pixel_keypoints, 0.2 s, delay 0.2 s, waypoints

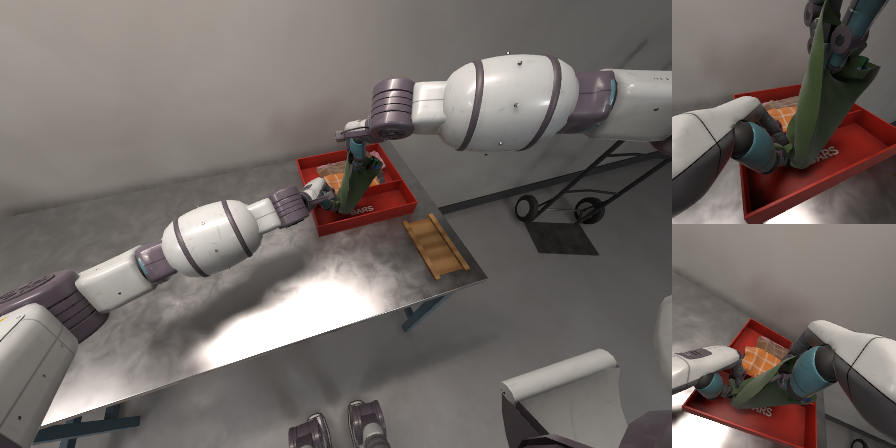R 56 -168 676, 0 57 82, -23 -80 55, 0, tips 21 53 151, 28 70 155, 6 66 153. L -4 -61 789, 51 38 77, 18 83 -53, 0, tips 14 -54 151, 32 -63 154, 4 -70 155. Base. Head -14 54. Camera 672, 0 -58 -81

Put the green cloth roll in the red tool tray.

R520360515517420513516413513t504526488i500478491m500493497 L475445500496476501495468501t511473487i497517492m502514494 B500500500 E501500
